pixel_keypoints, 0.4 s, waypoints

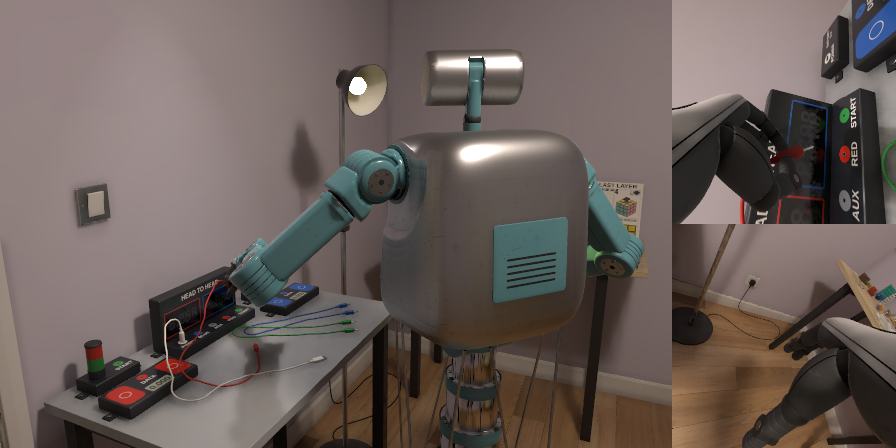R 509 270 1709, 2 97 23, -38 -21 90, 96, tips 15 -12 123, 21 106 124, 4 106 125. L -307 189 1518, -54 78 31, 21 48 -85, 1, tips 18 -35 107, 19 -58 108, 7 -45 62. Base. Camera 657, -1 -97 -23

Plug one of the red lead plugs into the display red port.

Rt500500500 L415571527386610526388608522t503477483i505523482m500500500 B500500500
